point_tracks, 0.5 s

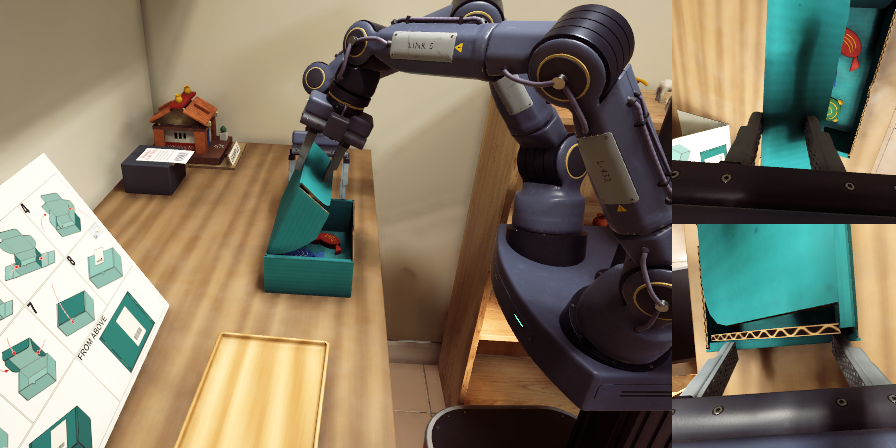R -38 -66 1093, -6 99 10, -100 -6 0, 92. L -38 -95 914, -42 79 45, 91 38 18, 40. Base. Camera 1393, 5 -87 -49
0: (319.8, 132.1, 1.082)
1: (343.5, 192.7, 1.093)
2: (289.3, 189.3, 1.093)
10: (342.4, 105.7, 0.859)
11: (329.0, 174.6, 0.919)
12: (296.8, 160.7, 0.909)
base: (0.000, 0.000, 0.000)

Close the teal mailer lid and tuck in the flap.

0: (319.8, 137.8, 1.086)
1: (343.6, 198.0, 1.099)
2: (289.6, 194.9, 1.099)
10: (374.0, 148.3, 0.893)
11: (351.5, 210.6, 0.952)
12: (320.6, 192.9, 0.936)
